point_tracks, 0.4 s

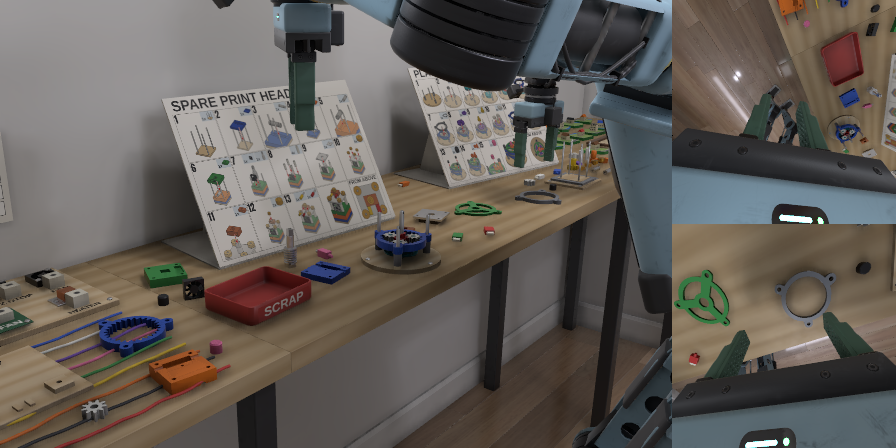R 423 -139 1531, -1 95 30, 77 -18 61, 94. L -38 -120 801, 0 95 31, -18 -30 94, 33. Base. Camera 429, 0 -95 -30
0: (539.0, 100.9, 1.495)
1: (517.1, 161.0, 1.496)
2: (549.2, 154.2, 1.566)
10: (299.5, 2.6, 0.764)
11: (297.7, 111.6, 0.826)
12: (304.4, 119.2, 0.776)
base: (0.000, 0.000, 0.000)

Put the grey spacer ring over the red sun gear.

0: (545.3, 117.1, 1.532)
1: (523.8, 175.8, 1.534)
2: (555.9, 168.5, 1.601)
10: (299.0, 3.4, 0.765)
11: (297.3, 112.2, 0.826)
12: (303.9, 119.8, 0.777)
